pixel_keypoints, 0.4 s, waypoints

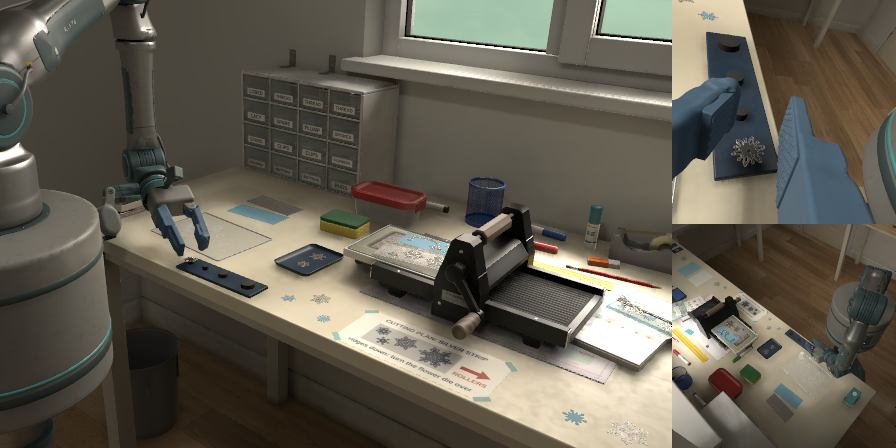R -287 41 1227, 46 66 -59, -85 14 -52, 31. Base. Camera 558, 4 -93 -38

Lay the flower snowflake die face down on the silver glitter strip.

R329483508 B500500500
